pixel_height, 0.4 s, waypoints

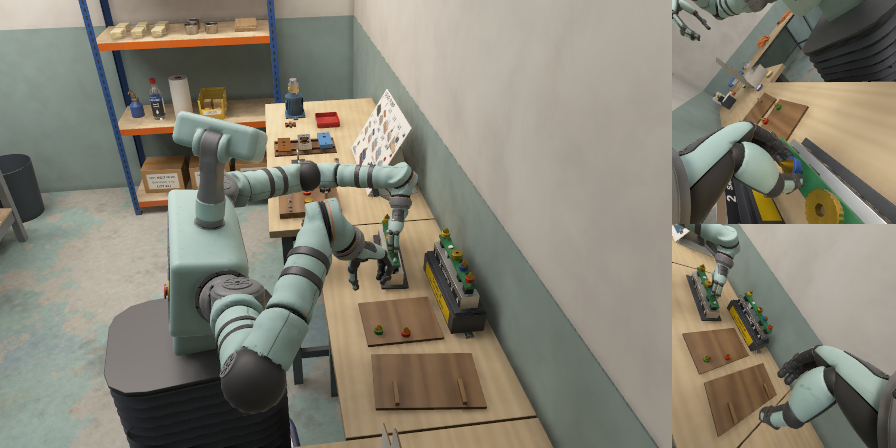R 55 667 802, 0 100 0, 90 0 44, 42, tips 13 12 105, 18 66 105, 3 67 105. L 156 905 1244, 0 100 0, 14 0 99, 20, tips 14 -23 105, 18 -56 106, 4 -56 105. Base. Camera 1002, -1 55 83, 100 1 0

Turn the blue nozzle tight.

R367280335500500500501t500499500i500500500m500500500 L392245098499410500508t500504500i500495500m500496500 B500500500
